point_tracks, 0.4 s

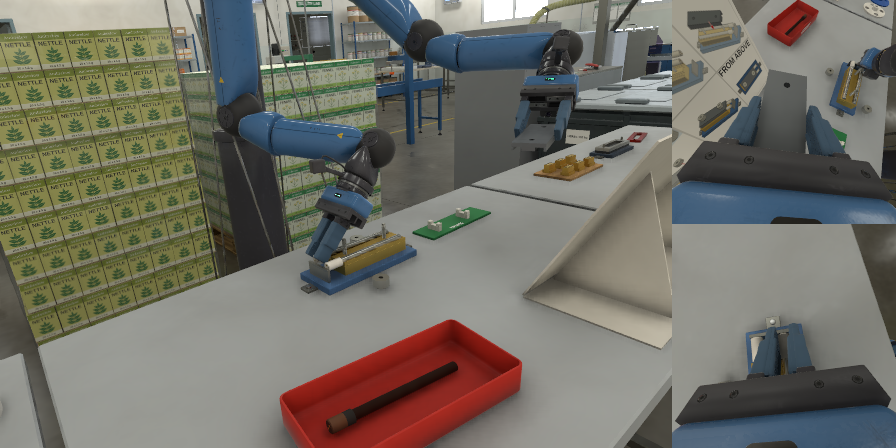R -32 53 825, -48 87 -12, -61 -24 75, 15. L 375 -174 842, -40 82 -40, -83 -14 55, 58. Base. Camera 390, -8 -93 -35
0: (348.7, 194.9, 0.839)
1: (323.2, 254.7, 0.812)
2: (312.0, 249.3, 0.838)
10: (551.0, 83.9, 0.891)
11: (515.4, 128.6, 0.864)
12: (560.2, 129.6, 0.821)
base: (0.000, 0.000, 0.000)

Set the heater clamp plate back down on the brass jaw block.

0: (348.0, 196.2, 0.839)
1: (321.0, 255.5, 0.819)
2: (314.6, 252.4, 0.834)
10: (551.0, 83.6, 0.891)
11: (518.9, 128.3, 0.860)
12: (556.4, 129.1, 0.824)
